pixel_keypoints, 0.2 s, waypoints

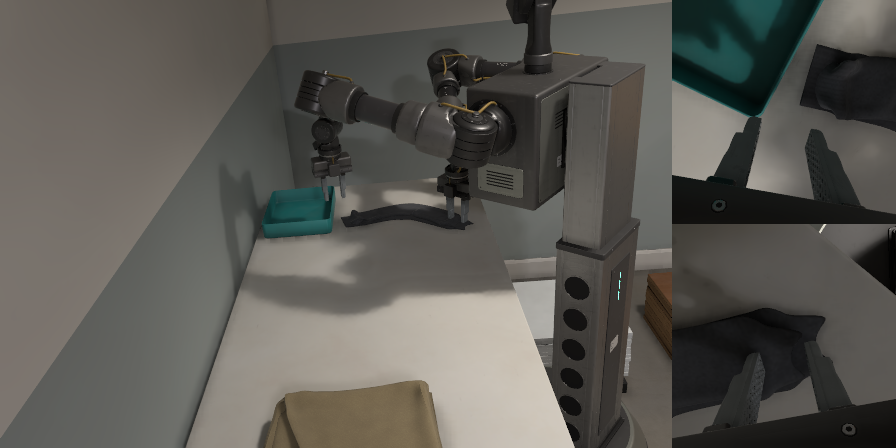R 356 -24 1888, 10 89 45, 71 26 -66, 36. L -4 -87 1904, 10 88 47, 97 -19 15, 40. Base. Camera 867, -11 -89 -43

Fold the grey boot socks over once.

R619433501 L486402491500455491481461491 B500500500
